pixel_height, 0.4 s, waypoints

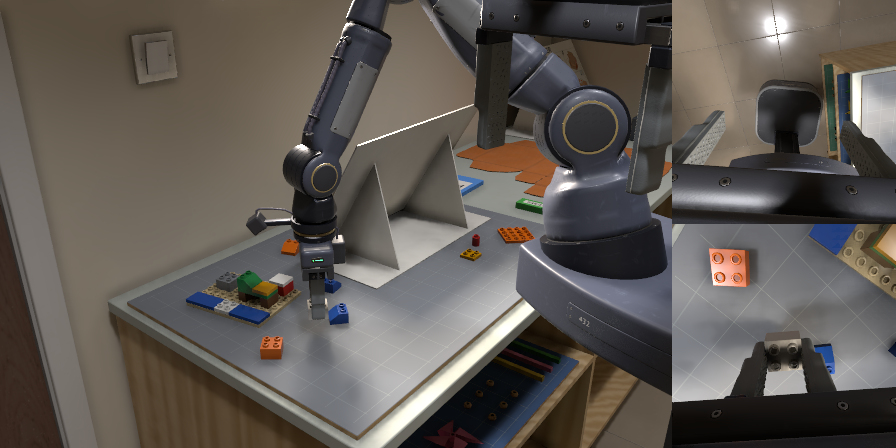R -44 514 876, 0 100 0, -10 0 99, 30. L 144 123 403, 0 100 0, -56 0 83, 110. Base. Camera 577, -1 39 92, 100 3 0

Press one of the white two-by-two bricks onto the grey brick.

R263254114500538499470 L559148454500500500500 B500500500
